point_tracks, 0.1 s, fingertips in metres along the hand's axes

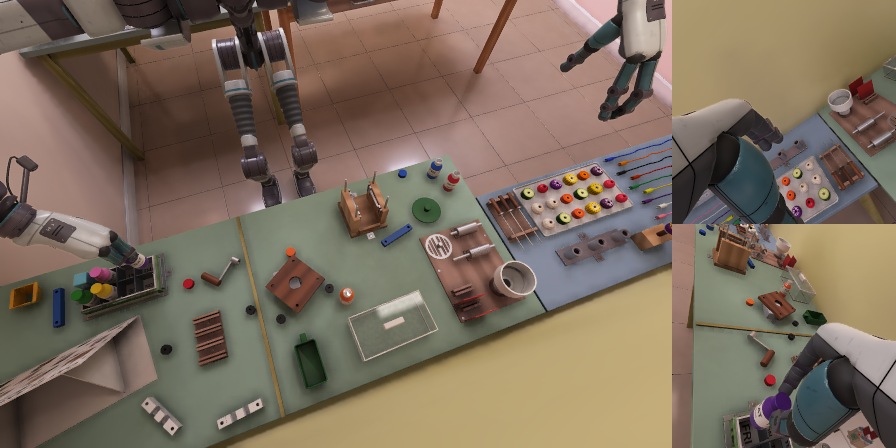R -476 67 666, 0 42 91, 95 29 -13, 8, tips 21 38 153, 24 78 155, 9 55 79. L 523 -283 622, 0 43 91, -27 -87 41, 119, tips 22 14 152, 30 -130 154, 6 -130 154. Base. Camera 767, 0 -42 -91
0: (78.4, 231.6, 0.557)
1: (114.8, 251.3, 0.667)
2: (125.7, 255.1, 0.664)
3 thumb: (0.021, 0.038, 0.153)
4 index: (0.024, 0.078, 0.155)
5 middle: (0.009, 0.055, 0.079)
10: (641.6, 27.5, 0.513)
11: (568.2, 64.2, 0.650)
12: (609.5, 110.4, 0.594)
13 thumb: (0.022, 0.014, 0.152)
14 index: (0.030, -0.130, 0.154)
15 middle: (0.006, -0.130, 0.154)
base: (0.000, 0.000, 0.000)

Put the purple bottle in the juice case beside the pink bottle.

0: (57.8, 237.9, 0.558)
1: (99.4, 256.6, 0.668)
2: (106.4, 260.2, 0.665)
3 thumb: (0.023, 0.050, 0.150)
4 index: (0.025, 0.068, 0.152)
10: (641.8, 27.7, 0.513)
11: (568.3, 64.3, 0.650)
12: (609.7, 110.5, 0.594)
